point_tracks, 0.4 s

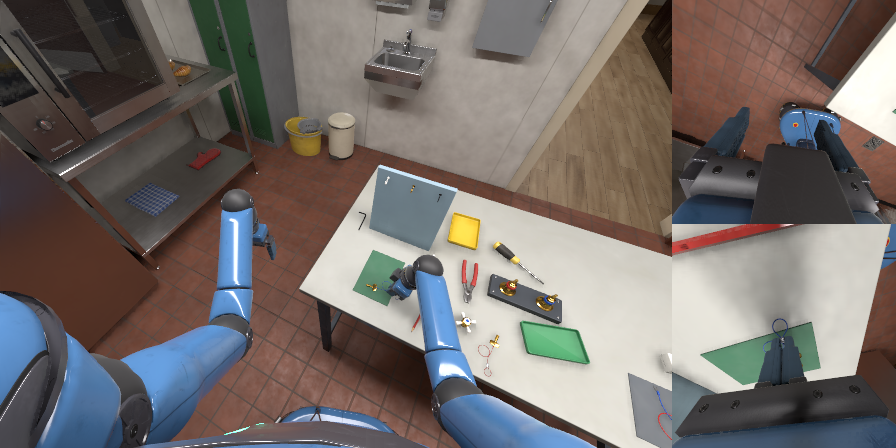R 188 222 928, -25 46 85, -58 63 -52, 5. L -249 89 873, 0 63 78, 99 12 -10, 94. Base. Camera 895, 0 -63 -78
0: (408.4, 279.0, 0.826)
1: (393.0, 286.5, 0.934)
2: (389.4, 292.2, 0.921)
10: (246.9, 227.8, 0.780)
11: (273.7, 253.6, 0.868)
12: (239.0, 249.1, 0.879)
base: (0.000, 0.000, 0.000)

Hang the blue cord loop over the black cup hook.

0: (392.8, 261.4, 0.804)
1: (384.7, 276.7, 0.906)
2: (383.1, 283.6, 0.890)
10: (246.8, 227.9, 0.780)
11: (273.7, 253.7, 0.868)
12: (239.0, 249.1, 0.879)
